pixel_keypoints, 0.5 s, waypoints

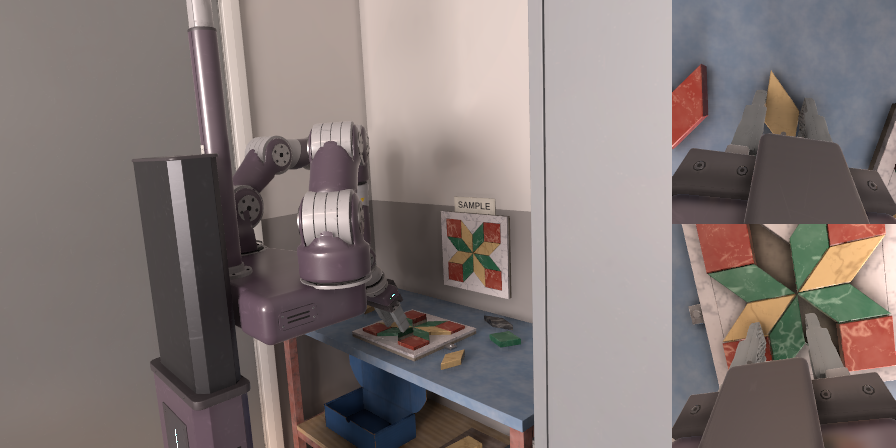R 156 256 1346, 45 78 43, 60 8 -79, 45. L 105 232 1588, 42 76 49, 71 6 -70, 37. Base. Camera 527, -8 -98 -16

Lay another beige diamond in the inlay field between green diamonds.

R540583497548629500569639493 L518559497539603499527599494 B500500500
